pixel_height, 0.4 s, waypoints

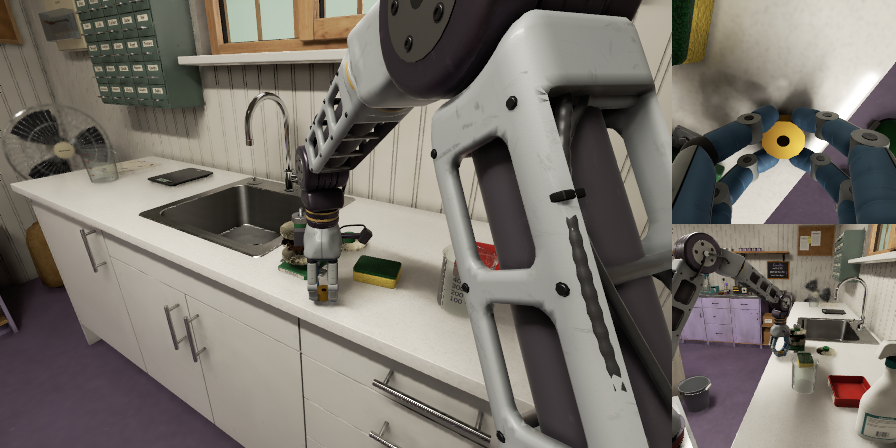R -25 388 540, 0 100 0, 1 0 -100, 9, tips 21 -11 145, 18 14 145, -18 11 145, -18 -12 145. Base. Head -14 24. Camera 407, 0 41 91, 100 0 0

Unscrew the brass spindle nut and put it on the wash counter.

R323288022500501500539t498480502i500517502m500521502r500481502 B500500500 E501500
